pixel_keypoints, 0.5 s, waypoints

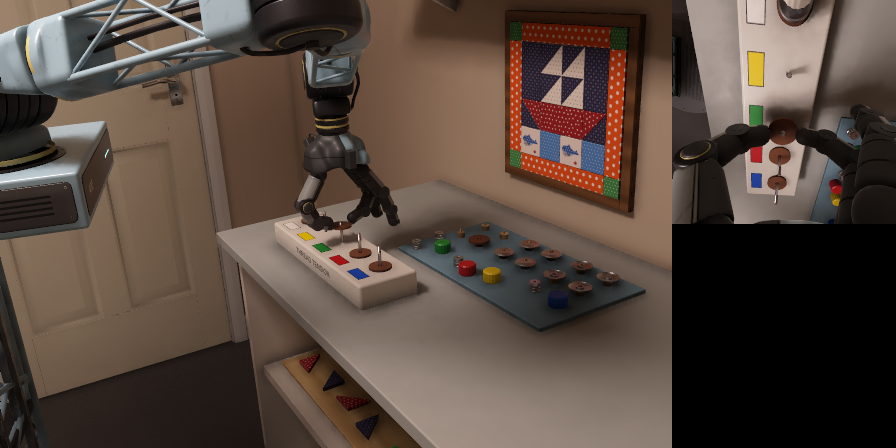R 10 0 1323, 9 93 35, 88 -24 42, 30, tips 0 -29 158, 30 95 176, 0 24 161, -30 95 176. Base. Camera 541, -8 -93 -35

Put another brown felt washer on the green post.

R500415503496510506513504501t500506498i500500500m500491496r500500500 B500500500
